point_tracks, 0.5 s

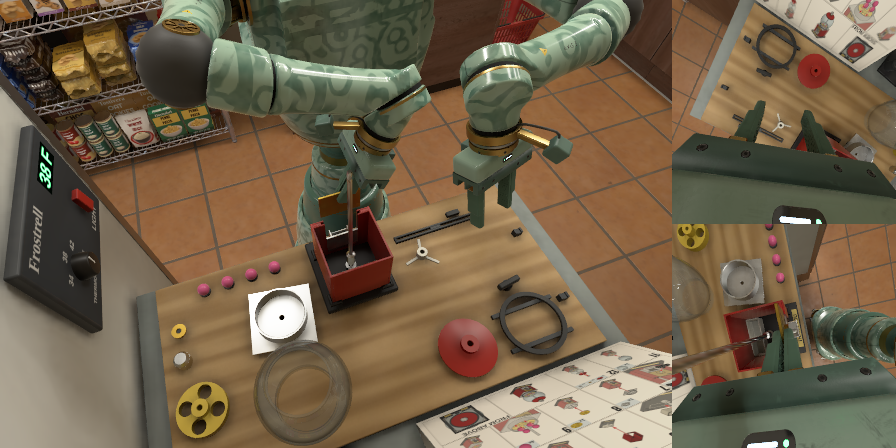R 13 -54 729, -36 61 70, -32 -79 52, 3. L 242 -23 642, 22 73 65, -80 51 -30, 51. Base. Camera 792, -4 -55 -84
0: (370.9, 141.9, 0.645)
1: (344.4, 197.8, 0.723)
2: (340.1, 188.0, 0.735)
10: (492.2, 142.6, 0.564)
11: (474.1, 219.8, 0.632)
12: (505.6, 196.9, 0.653)
base: (0.000, 0.000, 0.000)

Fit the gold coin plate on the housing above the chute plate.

0: (370.6, 147.6, 0.657)
1: (344.6, 201.8, 0.735)
2: (340.8, 193.5, 0.746)
10: (492.1, 142.5, 0.564)
11: (474.0, 219.6, 0.632)
12: (505.6, 196.7, 0.653)
